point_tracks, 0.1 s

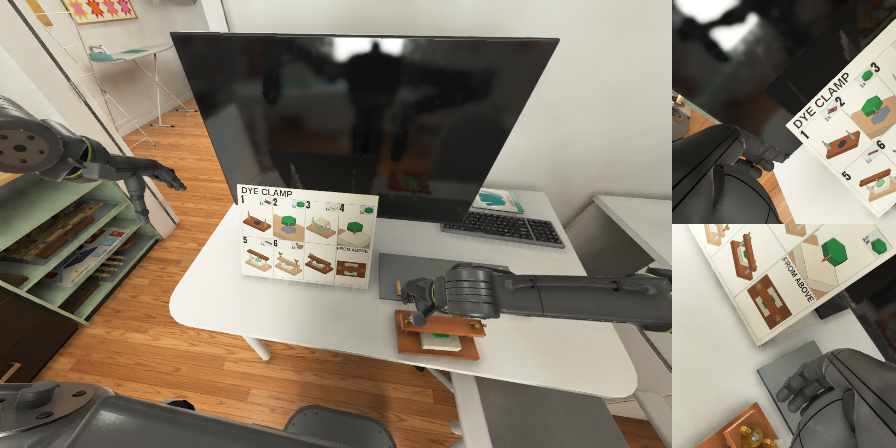R 179 200 517, 5 82 56, -24 -54 81, 46, tips 12 11 105, 18 69 106, 3 69 105, -10 69 102, -23 71 92. L -334 -44 434, 0 70 72, -17 71 -69, 81, tips 13 10 103, 18 -89 104, 3 -90 105, -11 -90 102, -24 -88 86. Base. Camera 664, 0 -70 -72
0: (421.1, 273.6, 0.449)
1: (420.4, 322.5, 0.491)
2: (405.6, 298.2, 0.543)
3: (0.012, 0.011, 0.105)
4: (0.018, 0.069, 0.106)
5: (0.003, 0.069, 0.105)
6: (-0.010, 0.069, 0.102)
7: (-0.023, 0.071, 0.092)
10: (119.7, 141.2, 0.348)
11: (142.7, 218.5, 0.400)
12: (179.3, 185.2, 0.469)
13: (0.013, 0.010, 0.103)
14: (0.018, -0.089, 0.104)
15: (0.003, -0.090, 0.105)
16: (-0.011, -0.090, 0.102)
17: (-0.024, -0.088, 0.086)
base: (0.000, 0.000, 0.000)

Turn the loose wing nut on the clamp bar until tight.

0: (441.2, 263.8, 0.417)
1: (441.0, 320.3, 0.452)
2: (419.3, 289.4, 0.517)
3: (0.013, 0.003, 0.105)
4: (0.018, 0.076, 0.105)
5: (0.003, 0.076, 0.105)
6: (-0.010, 0.075, 0.102)
7: (-0.023, 0.077, 0.091)
